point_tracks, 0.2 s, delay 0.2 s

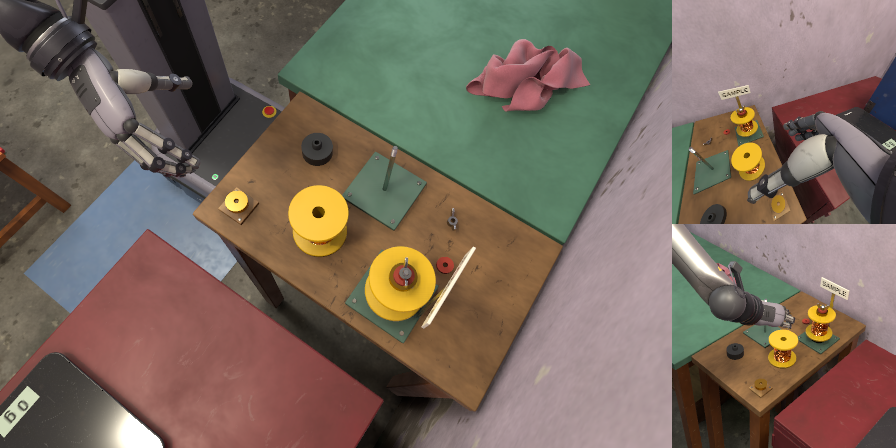R -168 -114 493, 69 6 72, 14 97 -22, 81, tips 13 -10 103, 18 89 104, 3 90 105, -11 90 102. Base. Camera 703, 1 -36 -93
0: (63.9, 91.3, 0.406)
1: (182.4, 81.1, 0.503)
2: (188.2, 163.3, 0.482)
3: (0.013, -0.010, 0.103)
4: (0.018, 0.089, 0.104)
5: (0.003, 0.090, 0.105)
6: (-0.011, 0.090, 0.102)
base: (0.000, 0.000, 0.000)

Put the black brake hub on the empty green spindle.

0: (189.0, 91.8, 0.497)
1: (261.7, 90.6, 0.605)
2: (272.2, 156.3, 0.576)
